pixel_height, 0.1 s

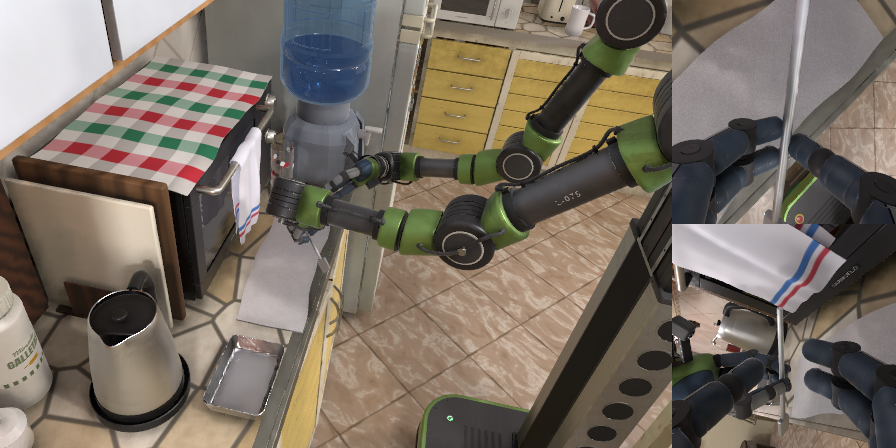R 36 765 1075, -81 21 -54, -12 85 51, 26, tips 0 -22 145, 12 21 147, -12 21 147. L -4 809 965, -9 90 42, 85 -15 50, 2, tips 0 11 145, 12 -8 146, -12 -9 146. Camera 939, 5 63 78, 100 -8 0

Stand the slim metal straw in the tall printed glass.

R310199162488507501501t500500500i500500500m500500500 L306232130500500500498t500492496i500506497m500506497
